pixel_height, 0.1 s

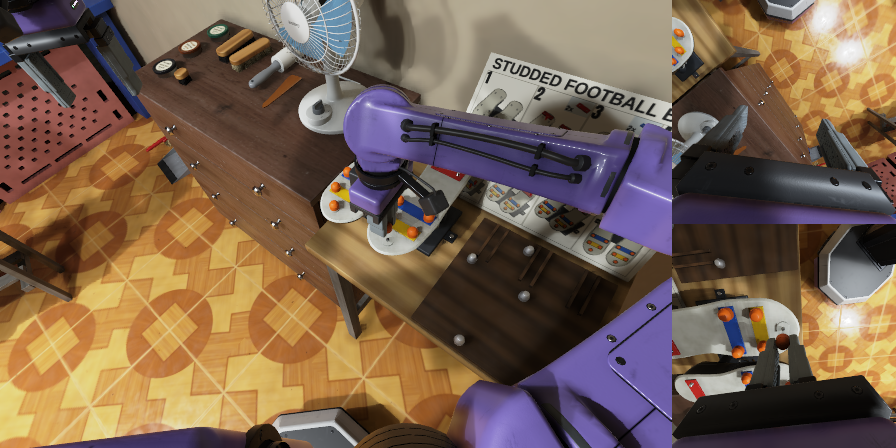R 17 479 317, 0 100 0, -59 0 -81, 17. L -382 264 442, 0 100 0, -100 0 -10, 94. Base. Camera 681, -10 83 55, 99 13 0

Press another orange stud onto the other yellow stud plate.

R382226191500500500483 L097088417500500500500 B500500500
